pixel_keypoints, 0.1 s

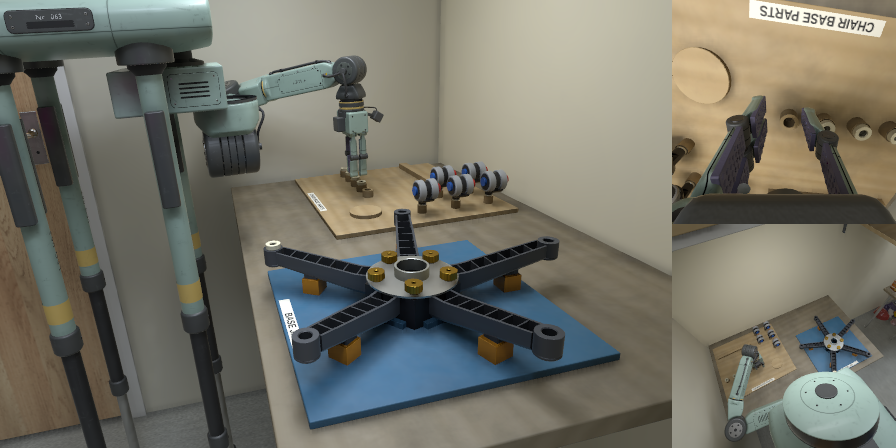R 49 -150 1304, 6 94 34, -37 -30 88, 37. Base. Camera 419, -6 -94 -35

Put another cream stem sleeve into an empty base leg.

R519347539526415539517409537 B500500500
